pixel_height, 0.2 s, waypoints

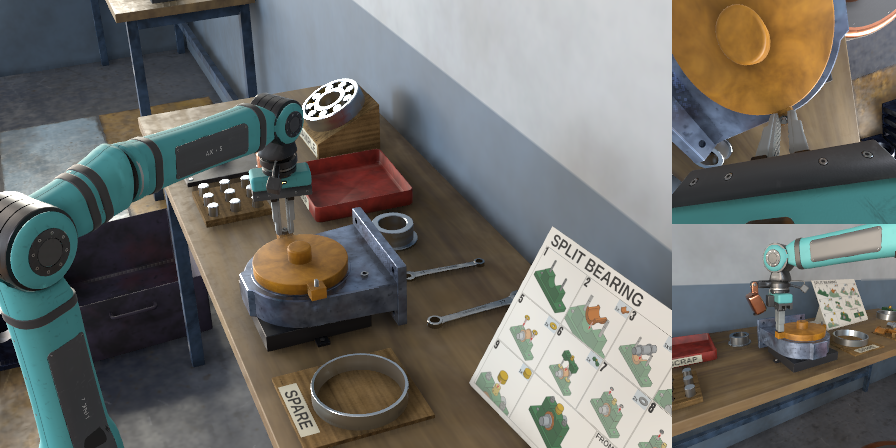R -141 922 1583, 0 100 0, -98 0 -18, 12. Camera 1054, -2 50 86, 100 5 0

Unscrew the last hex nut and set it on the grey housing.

R284225132500378500488
